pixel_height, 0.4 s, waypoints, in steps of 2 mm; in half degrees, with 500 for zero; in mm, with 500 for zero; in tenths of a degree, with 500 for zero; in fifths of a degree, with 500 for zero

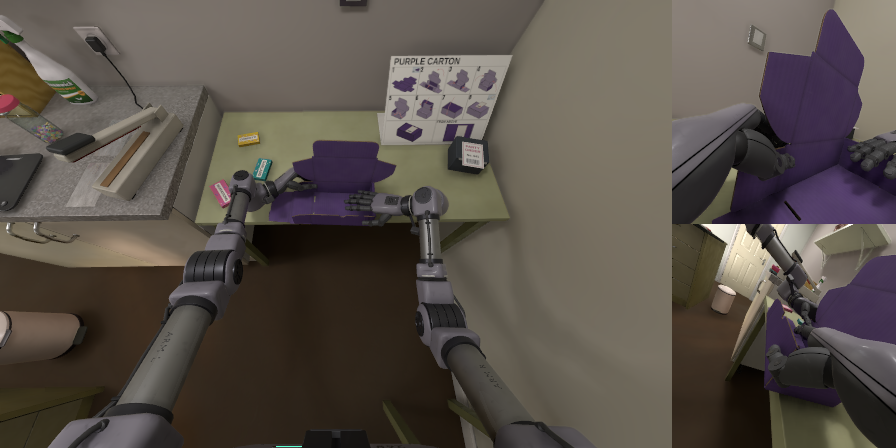R 122 719 342, -31 95 2, -90 -30 31, 62, tips 51 71 99, 30 143 97, 5 153 102, -20 145 98, -45 124 83. L -77 674 456, 87 50 -1, -26 43 -86, 0, tips 18 -43 124, 21 -58 125, 5 -50 124, -11 -46 119, -29 -52 109. Base. Head 0 66. Camera 1512, 0 91 41, 100 0 0

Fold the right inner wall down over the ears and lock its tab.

R369221386495502500484t496506495i500500500m500500500r500500500l501498504 L313184419500500500500t502466481i498524488m500509495r500500500l500500500 B500500500
